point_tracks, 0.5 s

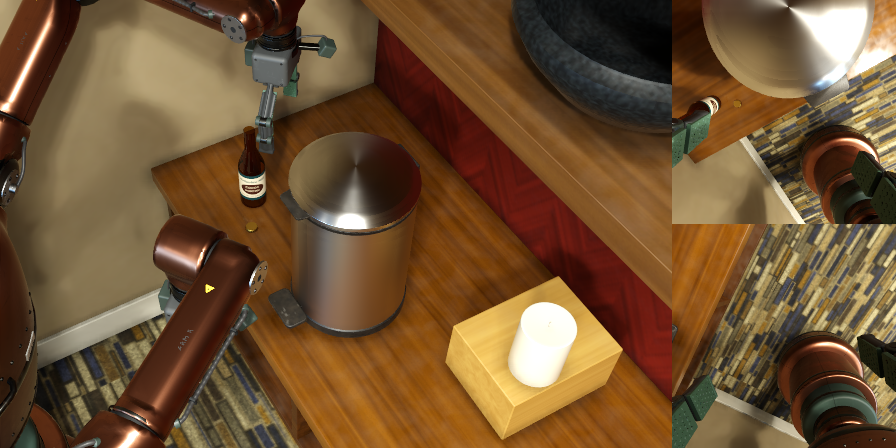R -198 203 1360, -3 64 76, -24 74 -63, 138. L -100 -179 1569, -3 64 76, -24 74 -63, 138. Camera 1582, 3 -64 -76
0: (197.9, 311.8, 1.268)
1: (221.5, 314.9, 1.410)
2: (187.1, 401.4, 1.310)
10: (276.6, 68.2, 1.477)
11: (265.2, 152.2, 1.519)
12: (290.3, 92.1, 1.618)

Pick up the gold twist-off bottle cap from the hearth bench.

0: (191.5, 300.3, 1.299)
1: (219.3, 300.0, 1.434)
2: (207.0, 376.1, 1.362)
10: (274.2, 65.5, 1.486)
11: (267.2, 141.8, 1.559)
12: (281.3, 72.2, 1.628)
